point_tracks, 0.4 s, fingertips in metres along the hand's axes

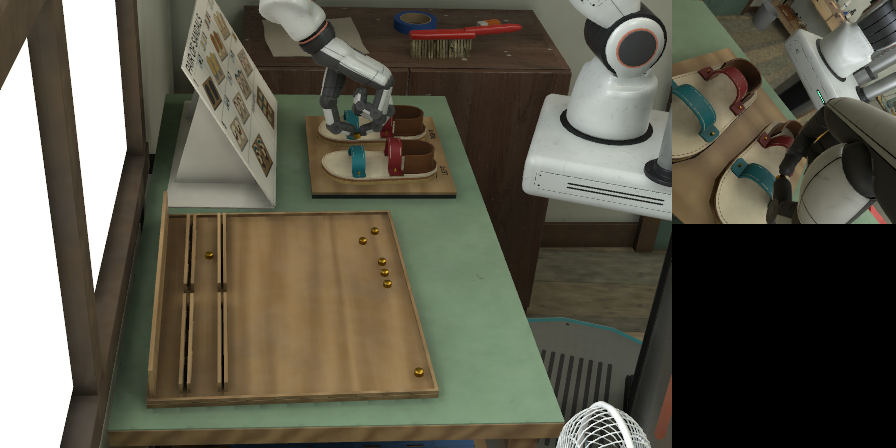R 40 -157 1806, -1 93 36, 97 -8 22, 0, tips 25 51 155, 26 79 157, 9 64 89, -14 61 80, -31 59 72. Base. Camera 923, 4 -84 -54
0: (358.6, 70.8, 1.762)
1: (352.0, 136.7, 1.803)
2: (362.7, 136.0, 1.808)
3 thumb: (0.025, 0.051, 0.155)
4 index: (0.026, 0.079, 0.157)
5 middle: (0.009, 0.064, 0.089)
6 ring: (-0.014, 0.061, 0.080)
7 little: (-0.031, 0.059, 0.072)
base: (0.000, 0.000, 0.000)

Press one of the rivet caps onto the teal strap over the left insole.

0: (356.9, 80.0, 1.815)
1: (349.7, 143.5, 1.858)
2: (360.3, 143.2, 1.861)
3 thumb: (0.025, 0.059, 0.151)
4 index: (0.027, 0.072, 0.153)
6 ring: (-0.015, 0.061, 0.080)
7 little: (-0.030, 0.059, 0.073)
